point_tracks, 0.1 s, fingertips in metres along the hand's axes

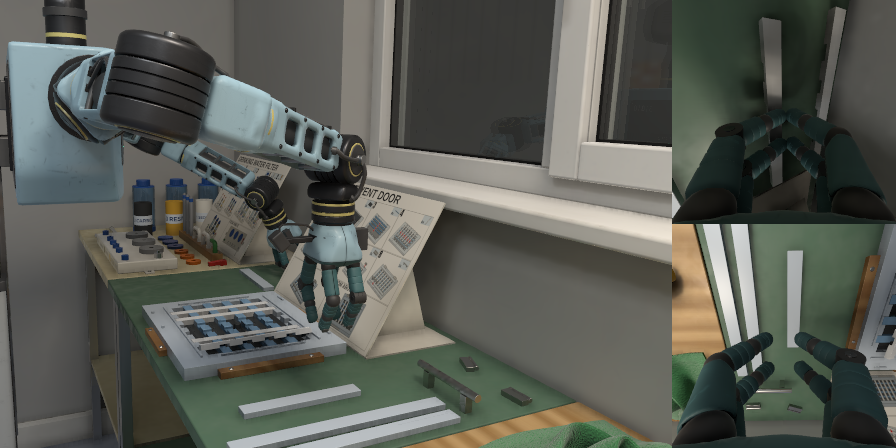R -8 129 893, -3 98 18, -45 -17 88, 21, tips 19 -19 131, 19 19 131, -19 19 131, -19 -19 131. L -90 111 1604, 40 84 37, 79 -52 32, 0, tips 19 9 131, 19 -5 129, -19 -4 130, -19 10 132. Base. Camera 421, 3 -98 -18
0: (331.5, 230.7, 0.872)
1: (335.9, 319.0, 0.875)
2: (322.8, 310.3, 0.911)
3 thumb: (0.019, -0.019, 0.131)
4 index: (0.019, 0.019, 0.131)
5 middle: (-0.019, 0.019, 0.131)
6 ring: (-0.019, -0.019, 0.131)
10: (278.9, 227.3, 1.559)
11: (302.6, 264.8, 1.607)
12: (296.2, 269.1, 1.600)
13 thumb: (0.019, 0.009, 0.131)
14 index: (0.019, -0.005, 0.129)
15 middle: (-0.019, -0.004, 0.130)
16 ring: (-0.019, 0.010, 0.132)
base: (0.000, 0.000, 0.000)

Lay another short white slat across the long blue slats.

0: (331.7, 230.7, 0.872)
1: (336.1, 319.0, 0.875)
2: (322.9, 310.3, 0.911)
10: (276.3, 223.1, 1.555)
11: (300.3, 260.8, 1.603)
12: (293.0, 265.6, 1.595)
13 thumb: (0.019, 0.008, 0.131)
14 index: (0.019, -0.010, 0.131)
15 middle: (-0.019, -0.007, 0.131)
16 ring: (-0.019, 0.007, 0.131)
